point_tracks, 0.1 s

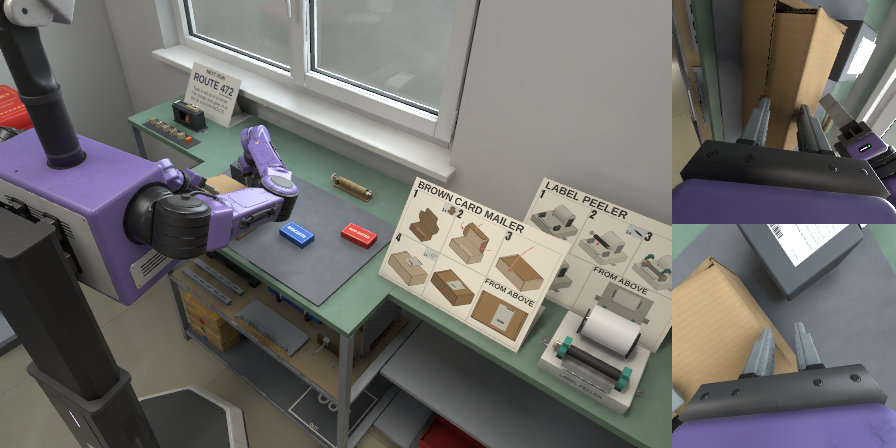R -264 -136 1593, -17 50 85, 91 -26 33, 29. L -384 -79 1496, 40 25 88, 49 -87 3, 38. Base. Camera 1830, 1 -76 -65
0: (254.2, 158.3, 1.491)
1: (246.0, 182.8, 1.585)
2: (260.4, 179.3, 1.601)
10: (182.2, 184.3, 1.390)
11: (213.4, 188.7, 1.497)
12: (204.0, 205.3, 1.495)
base: (0.000, 0.000, 0.000)

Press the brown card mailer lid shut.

0: (254.2, 159.5, 1.495)
1: (246.2, 183.8, 1.589)
2: (260.6, 180.3, 1.605)
10: (186.9, 179.4, 1.397)
11: (214.2, 191.9, 1.505)
12: (202.6, 206.9, 1.493)
